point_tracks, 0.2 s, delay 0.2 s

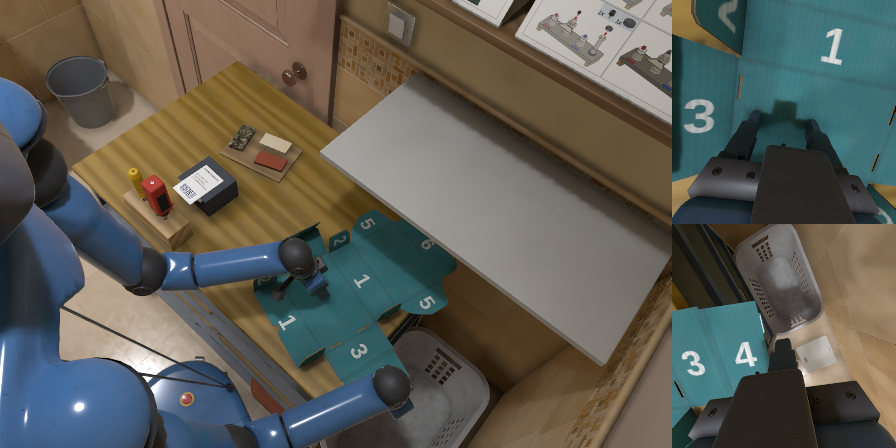R 132 408 1202, 12 42 90, 53 74 -42, 0. L -50 156 1340, 18 38 91, 53 74 -42, 66. Base. Camera 1241, 7 -52 -85
0: (391.1, 392.3, 1.094)
1: (389.6, 395.3, 1.206)
2: (394.6, 402.9, 1.198)
10: (305.2, 269.1, 1.232)
11: (324.4, 296.4, 1.322)
12: (307.4, 270.3, 1.358)
base: (0.000, 0.000, 0.000)

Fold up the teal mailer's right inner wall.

0: (387.9, 386.1, 1.102)
1: (386.7, 389.7, 1.214)
2: (391.6, 397.2, 1.206)
10: (305.0, 270.8, 1.242)
11: (323.9, 298.1, 1.333)
12: (307.0, 272.2, 1.369)
